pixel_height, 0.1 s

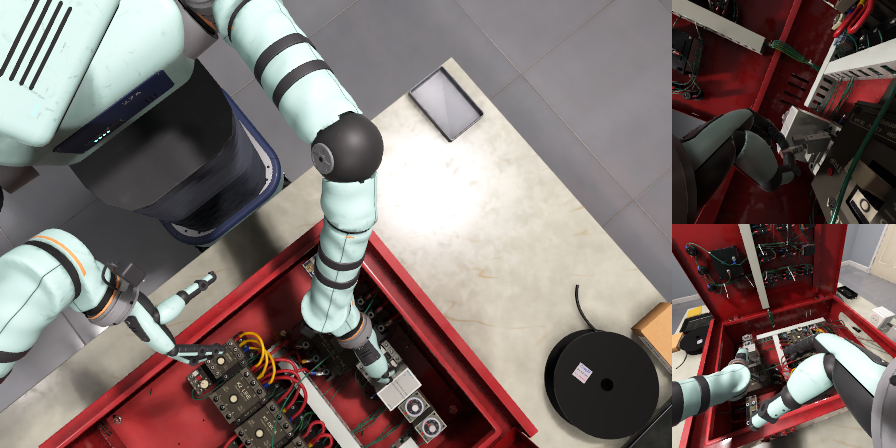R -159 628 -45, 69 68 24, 6 28 -96, 81, tips 13 -10 103, 18 89 104, 3 90 105. L 98 906 -152, 44 89 -13, -42 33 84, 1, tips 15 -27 91, 16 -46 92, 5 -37 57. Camera 1027, 0 99 12, 100 0 0

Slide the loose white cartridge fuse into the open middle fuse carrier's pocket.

R212314399500500500500 L386360121500500500499t501497499i500503498m500500500
